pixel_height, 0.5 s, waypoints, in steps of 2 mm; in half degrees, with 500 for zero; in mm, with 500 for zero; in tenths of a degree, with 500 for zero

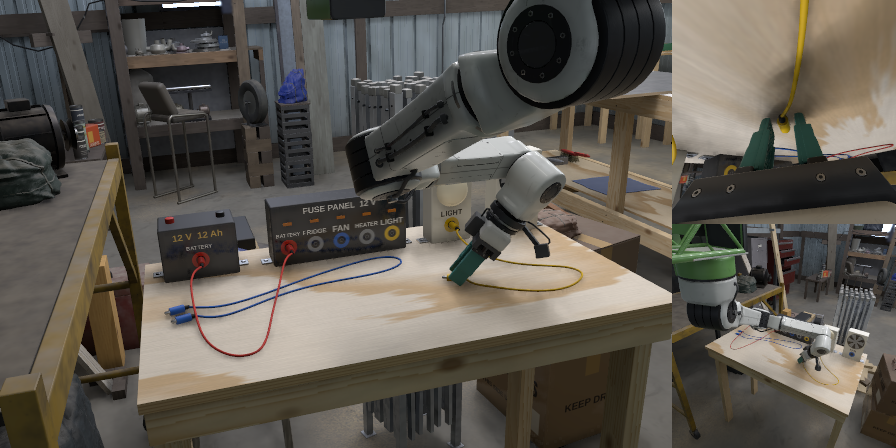R 208 480 1063, -57 81 13, -22 0 -98, 28. Base. Camera 1318, -2 33 94, 100 5 0

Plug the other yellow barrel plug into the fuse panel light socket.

R458272419499500500472 B500500500
